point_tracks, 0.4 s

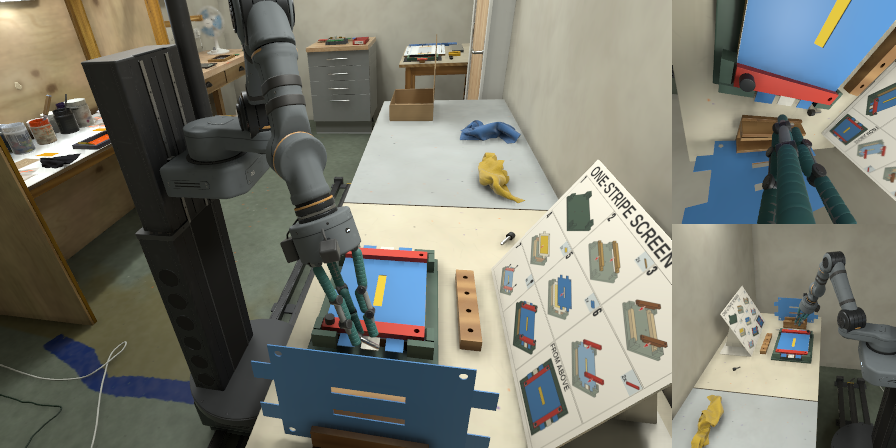R 41 173 646, 34 93 14, 65 -34 68, 21. Base. Camera 572, -7 -85 -52
0: (334.8, 261.9, 0.630)
1: (352.3, 336.7, 0.632)
2: (367.6, 323.6, 0.660)
base: (0.000, 0.000, 0.000)

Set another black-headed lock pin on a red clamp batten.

0: (371.0, 245.8, 0.648)
1: (382.6, 320.9, 0.637)
2: (383.5, 315.6, 0.667)
